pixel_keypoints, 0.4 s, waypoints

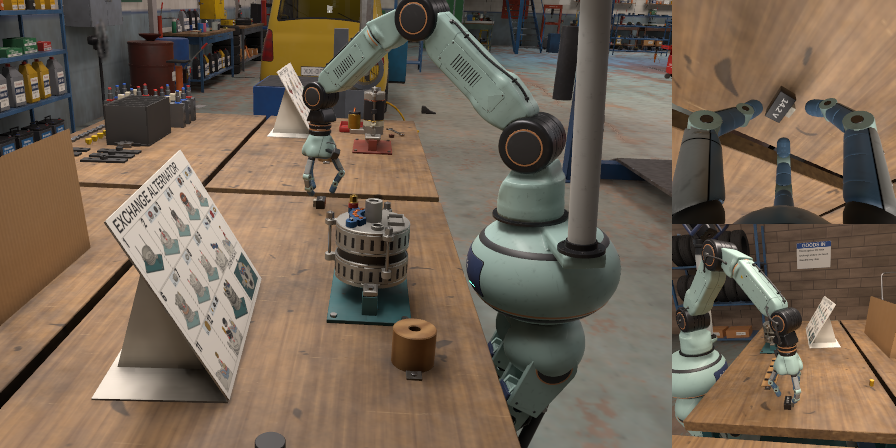R -47 -99 1769, -3 94 33, -100 -4 1, 56, tips 0 -36 146, 31 18 147, -31 18 147. Base. Camera 536, 3 -95 -32

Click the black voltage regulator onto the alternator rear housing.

R483396505494460504469458506t500500500i500500500m500500500
